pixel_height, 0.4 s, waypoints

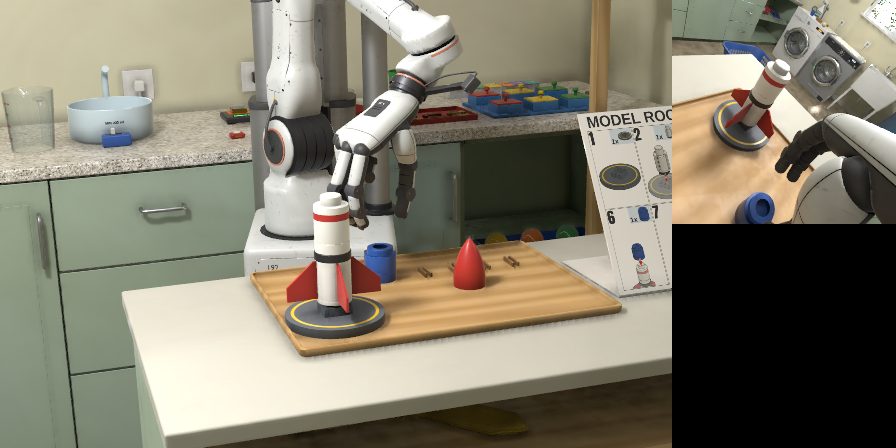R 55 480 1733, 1 100 -2, -82 0 -57, 64, tips 21 24 177, 33 109 178, 9 109 178, -14 57 94, -30 55 84. Base. Camera 602, -1 28 96, 100 3 0

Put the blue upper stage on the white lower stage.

R379260037501500500499t500500500i500500500m500500500r500500500l500500500 B500500500
